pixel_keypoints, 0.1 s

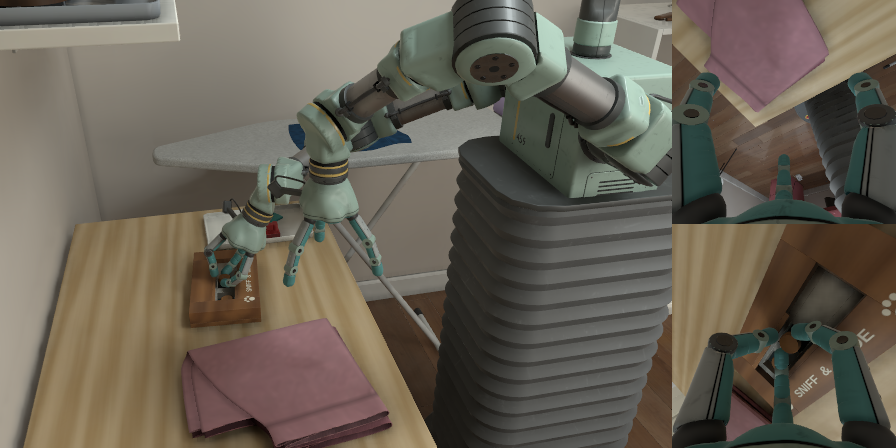R -241 108 1325, -50 79 36, 85 38 36, 21, tips 0 -16 144, 19 7 145, -19 7 145. L -12 59 1025, 0 87 48, -21 -48 85, 142, tips 0 82 147, 71 -41 147, -71 -41 147. Base. Camera 1568, 1 -87 -49

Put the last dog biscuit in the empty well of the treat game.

R412508500374567498398581502t500487503i506507502m494507502 L492454500483516500502593500 B500500500
